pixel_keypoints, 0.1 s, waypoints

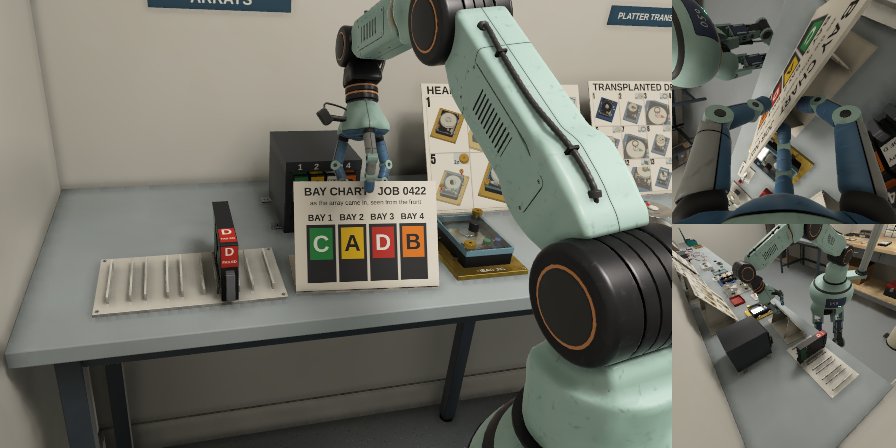R 53 -67 1024, 4 100 -4, -18 5 98, 34, tips 0 -25 147, 22 13 147, -21 12 146. Camera 560, 7 -89 -45

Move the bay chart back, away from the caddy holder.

R526319500534413486523423512t500482500i516509500m484509501
